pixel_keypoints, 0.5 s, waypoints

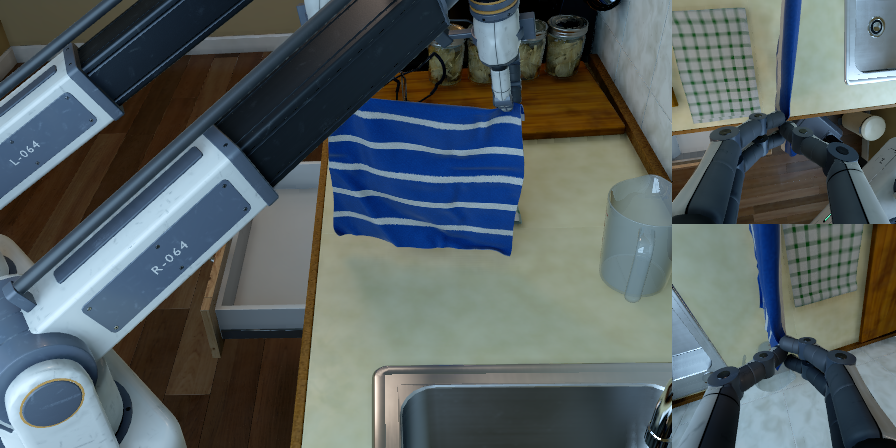R 237 -171 980, 27 64 72, 18 -77 62, 0, tips 0 -5 143, 12 4 144, -12 7 145. L 16 -193 1023, 22 84 50, -20 54 -82, 0, tips 0 4 143, 12 -7 146, -12 -5 145. Camera 1693, -7 -79 -61

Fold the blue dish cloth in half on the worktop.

R662262493671375493672360493t500506496i500496498m500493497 L493233491511358490513349491t500492496i500509496m500506498
